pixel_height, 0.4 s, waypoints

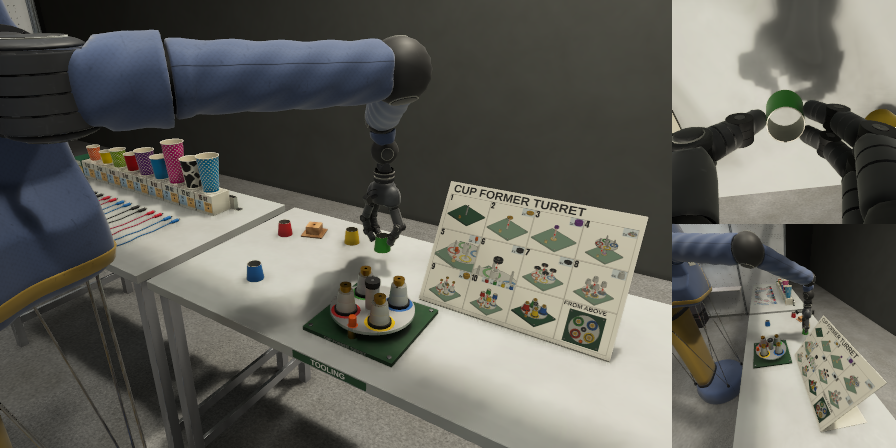R 131 623 1310, 1 100 0, -68 0 73, 36, tips 0 -30 176, 15 29 178, -15 28 178. Base. Camera 710, -1 40 91, 100 2 0

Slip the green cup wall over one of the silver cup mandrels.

R373238151499473501497t500502500i500499500m500498499 B500500500
